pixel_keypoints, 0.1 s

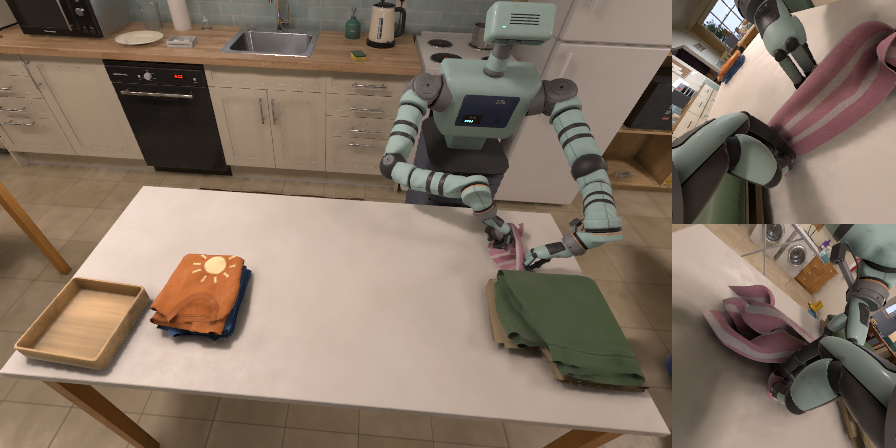R 488 60 1075, 1 73 68, 86 34 -38, 0, tips 14 37 101, 17 48 104, 4 47 103. L 570 128 1005, -7 71 70, 100 3 7, 0, tips 13 -42 99, 17 -47 103, 4 -48 103. Base. Camera 1610, 2 -72 -70

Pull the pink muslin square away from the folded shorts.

R668485500t502517492i499485493m500494498 L714523500697565500690565500t503489495i499514495m500504499 B500500500
